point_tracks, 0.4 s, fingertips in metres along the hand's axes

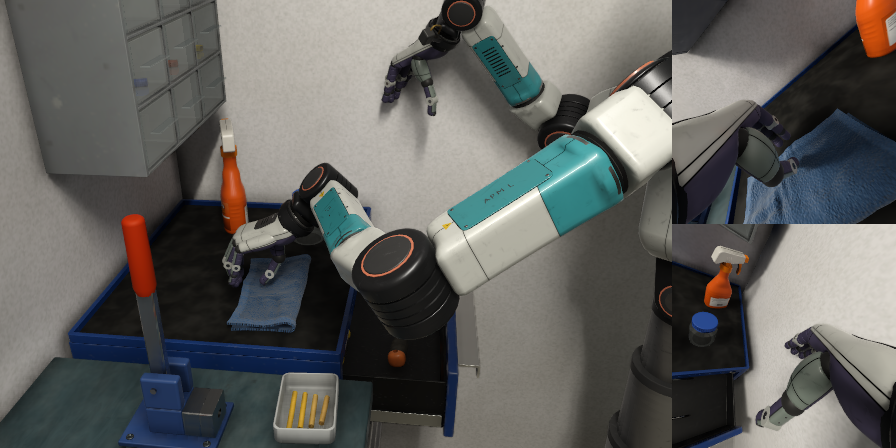R 141 -236 1240, 2 89 45, -68 -32 66, 93, tips 15 -10 122, 21 103 119, 4 105 123, -13 105 119, -28 101 98. L -146 89 1112, -17 87 46, 98 20 -2, 28, tips 15 -27 122, 21 -71 123, 3 -69 124, -14 -70 121, -29 -73 108. Camera 765, -2 -89 -45
0: (409.5, 38.8, 1.185)
1: (430.1, 107.7, 1.202)
2: (386.2, 96.4, 1.277)
3 thumb: (0.015, -0.010, 0.122)
4 index: (0.021, 0.103, 0.119)
5 middle: (0.004, 0.105, 0.123)
6 ring: (-0.013, 0.105, 0.119)
7 little: (-0.028, 0.101, 0.098)
10: (259.3, 213.8, 1.056)
11: (264.8, 277.0, 1.111)
12: (237.7, 271.3, 1.112)
13 thumb: (0.015, -0.027, 0.122)
14 index: (0.021, -0.071, 0.123)
15 middle: (0.003, -0.069, 0.124)
16 ring: (-0.014, -0.070, 0.121)
17 little: (-0.029, -0.073, 0.108)

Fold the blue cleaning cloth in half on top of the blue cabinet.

10: (257.4, 205.8, 1.047)
11: (269.5, 271.2, 1.102)
12: (229.8, 263.0, 1.103)
13 thumb: (0.015, -0.015, 0.122)
14 index: (0.021, -0.079, 0.122)
15 middle: (0.004, -0.080, 0.123)
16 ring: (-0.013, -0.081, 0.120)
17 little: (-0.028, -0.082, 0.106)
